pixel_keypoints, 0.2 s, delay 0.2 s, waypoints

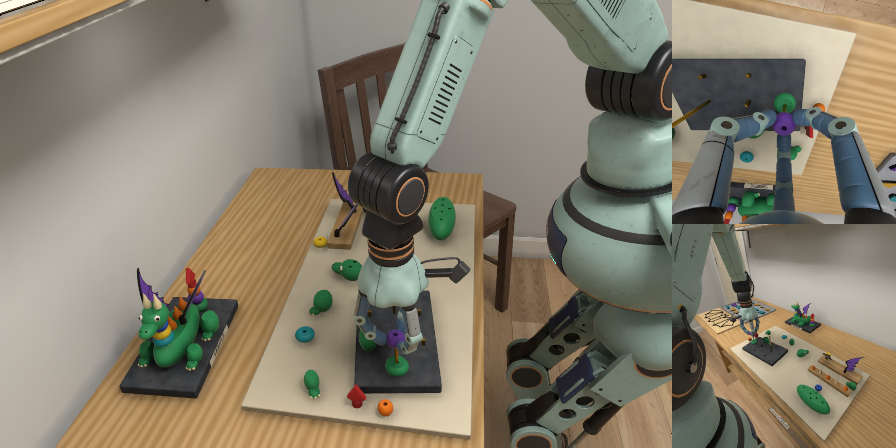R 87 163 814, 9 83 55, -55 51 -67, 22, tips 0 -18 147, 17 10 146, -16 10 146. Base. Camera 684, -8 -84 -54

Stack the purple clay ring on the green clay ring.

R556597524562679516554698528t500513494i485491492m514491492 B499500500
